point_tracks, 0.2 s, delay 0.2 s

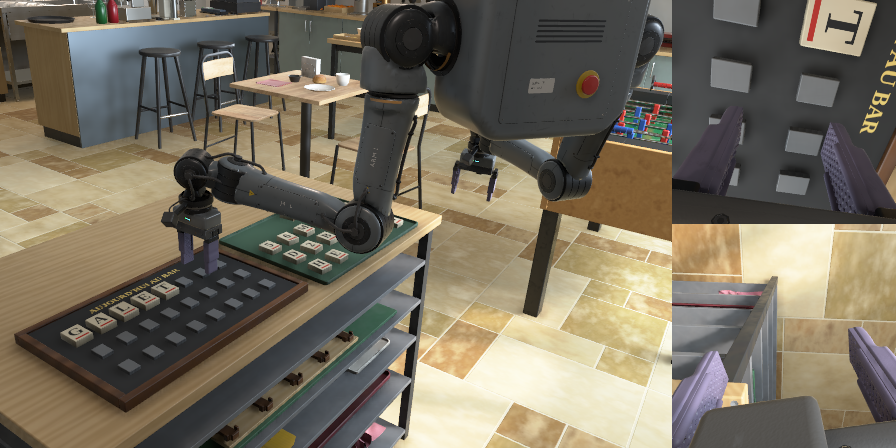R 399 -93 1806, -7 88 47, 92 23 -31, 94. L -292 80 1308, -5 91 40, -83 -27 50, 60. Base. Camera 688, 5 -91 -41
0: (477.8, 153.2, 1.749)
1: (451.6, 187.2, 1.823)
2: (490.0, 195.6, 1.788)
10: (195.6, 208.7, 1.260)
11: (184.8, 255.1, 1.328)
12: (211.7, 266.3, 1.288)
base: (0.000, 0.000, 0.000)

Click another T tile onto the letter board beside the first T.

0: (477.8, 153.2, 1.749)
1: (451.6, 187.2, 1.823)
2: (489.9, 195.6, 1.788)
10: (238.2, 198.5, 1.320)
11: (226.1, 243.4, 1.389)
12: (252.7, 253.8, 1.348)
